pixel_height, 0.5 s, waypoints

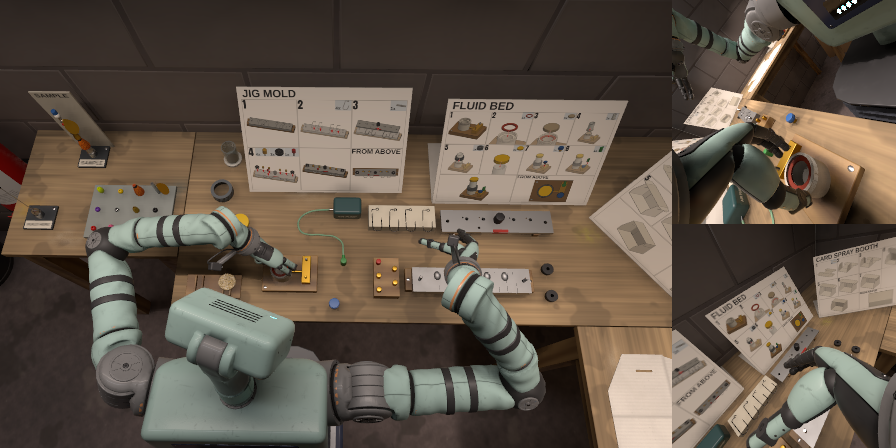R 214 909 337, -49 60 63, 87 39 31, 81, tips 13 -10 103, 18 89 104, 3 90 105. L -150 1103 337, 5 100 7, -94 3 33, 54, tips 12 -6 104, 20 -72 105, 5 -73 106. Base. Camera 1187, 0 93 38, 100 0 0

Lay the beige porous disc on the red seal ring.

R441237279500500500500 L235273079515486488501t500500500i500500500m500500500 B500500500
